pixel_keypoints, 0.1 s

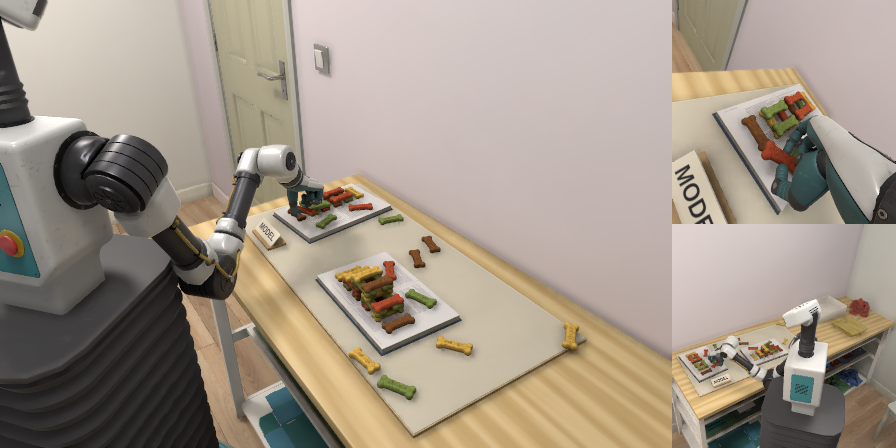R -87 -28 1379, 5 86 50, 50 -45 74, 7, tips 18 31 106, 18 62 108, 6 45 64, -10 41 58, -21 41 52. Base. Camera 734, -5 -86 -51

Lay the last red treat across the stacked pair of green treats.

R465414517467476520472471514t500502499i501496498m500500500r500499500l501500500 B500500500
